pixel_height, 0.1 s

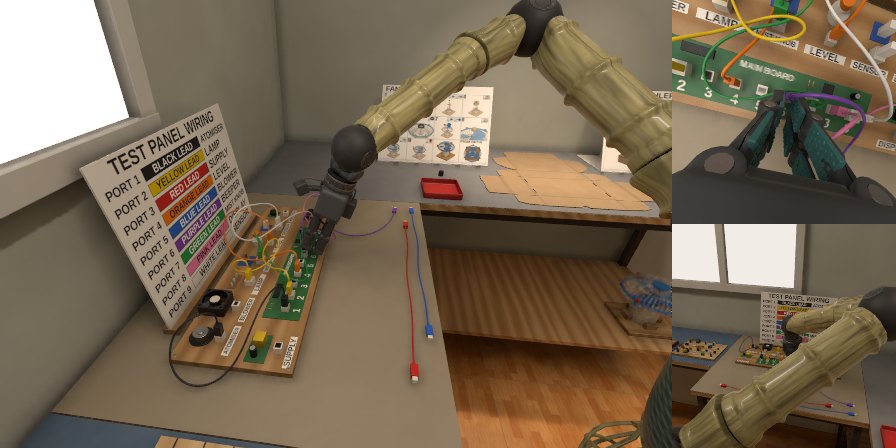R -46 418 623, -35 94 4, 14 1 99, 11. Camera 462, 0 51 86, 100 0 0

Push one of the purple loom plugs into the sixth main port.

R314243037500500500489
